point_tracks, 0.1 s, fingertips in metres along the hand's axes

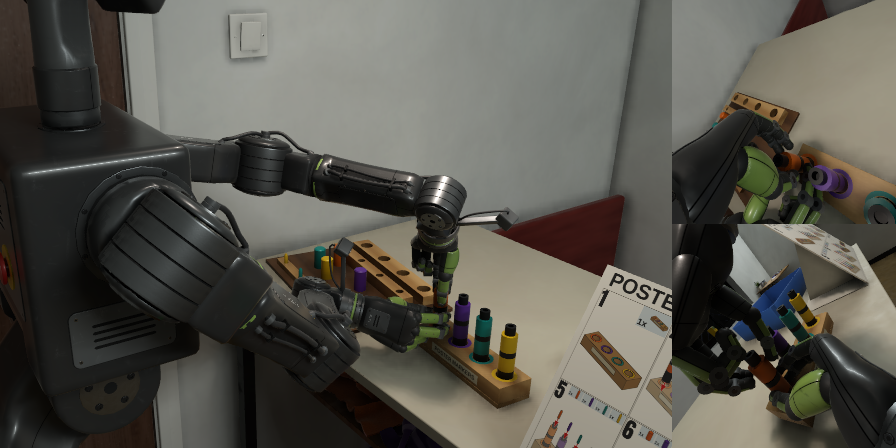R 173 159 1227, 79 8 60, 56 31 -77, 17, tips 16 30 124, 24 63 125, 5 62 125, -10 43 56, -22 42 51. L 180 116 1214, -1 94 35, -13 35 -93, 26, tips 15 -26 124, 24 -67 126, 6 -67 125, -10 -40 66, -22 -39 59. Base. Camera 1405, 2 -93 -36
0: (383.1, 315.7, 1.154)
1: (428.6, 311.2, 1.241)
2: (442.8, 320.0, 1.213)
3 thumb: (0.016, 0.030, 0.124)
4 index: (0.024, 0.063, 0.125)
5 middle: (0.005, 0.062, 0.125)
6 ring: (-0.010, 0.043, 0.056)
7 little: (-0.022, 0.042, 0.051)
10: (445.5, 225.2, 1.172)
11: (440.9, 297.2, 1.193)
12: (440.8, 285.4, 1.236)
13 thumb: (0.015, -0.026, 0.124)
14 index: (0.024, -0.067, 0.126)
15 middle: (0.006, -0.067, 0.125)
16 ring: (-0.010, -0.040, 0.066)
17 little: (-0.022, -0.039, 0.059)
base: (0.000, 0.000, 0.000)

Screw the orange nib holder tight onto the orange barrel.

0: (383.1, 315.7, 1.154)
1: (431.4, 312.9, 1.235)
2: (439.9, 318.2, 1.218)
3 thumb: (0.019, 0.061, 0.112)
4 index: (0.021, 0.049, 0.120)
5 middle: (0.005, 0.048, 0.119)
6 ring: (-0.011, 0.043, 0.056)
10: (446.2, 226.2, 1.171)
11: (444.8, 297.5, 1.195)
12: (437.4, 287.0, 1.232)
13 thumb: (0.015, -0.027, 0.124)
14 index: (0.024, -0.061, 0.126)
15 middle: (0.006, -0.062, 0.125)
17 little: (-0.021, -0.039, 0.059)
